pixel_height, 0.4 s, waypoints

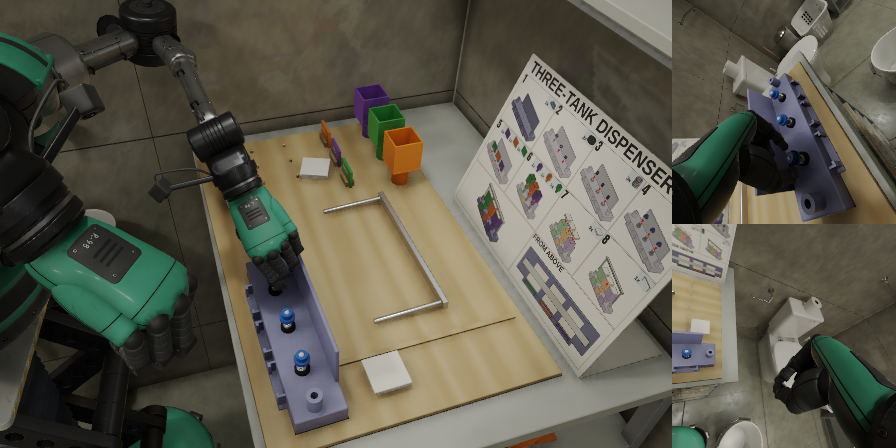R -142 408 292, 0 100 1, 95 1 -31, 0, tips 15 37 123, 18 48 125, 7 44 68, -10 41 61, -22 40 55. L -89 652 594, 24 97 11, -41 0 91, 15, tips 15 -26 125, 15 -68 126, 6 -43 72, -10 -41 64, -21 -39 59. Base. Camera 729, 0 68 73, 100 0 0

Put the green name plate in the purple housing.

R164343321t500502499i500501500m500500500r500500500l500500500 L276232146500481500500t500500500i500500500m500500502r500501501l500500500 B500500500
